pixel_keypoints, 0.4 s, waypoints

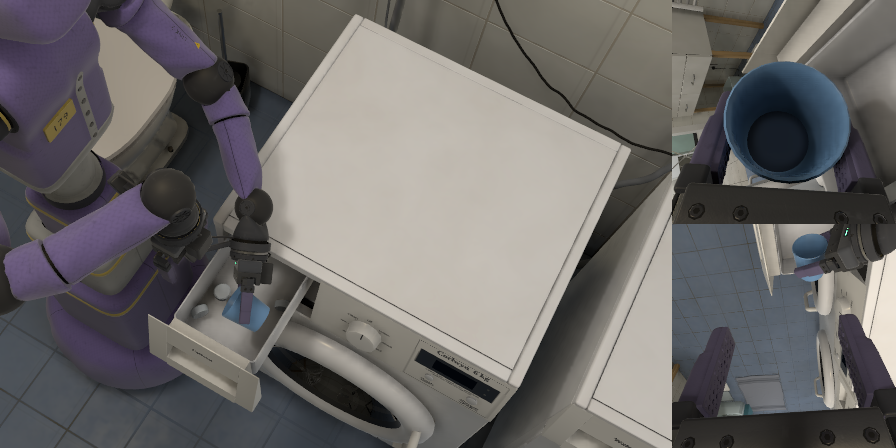R -207 38 1145, -6 40 91, 49 -79 38, 68. L -156 149 1399, -11 99 8, -20 -10 97, 55. Camera 1352, 6 -40 -91

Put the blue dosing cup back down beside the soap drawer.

R339487500 L419504491397601486419617502
